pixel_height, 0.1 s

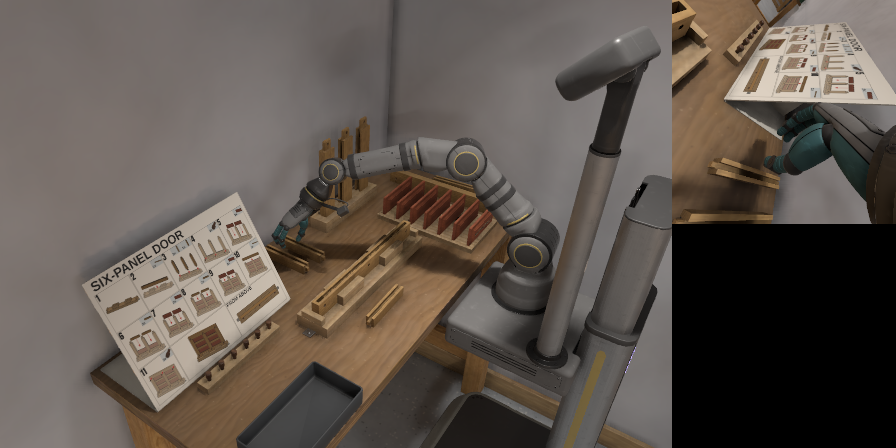R -119 867 1198, -16 97 18, -83 -3 -56, 33, tips 13 16 105, 18 62 105, 3 62 105. Base. Camera 979, 0 56 83, 100 0 0

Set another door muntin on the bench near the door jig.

R291237092504482501499t500500500i500500500m500500500 B500500500
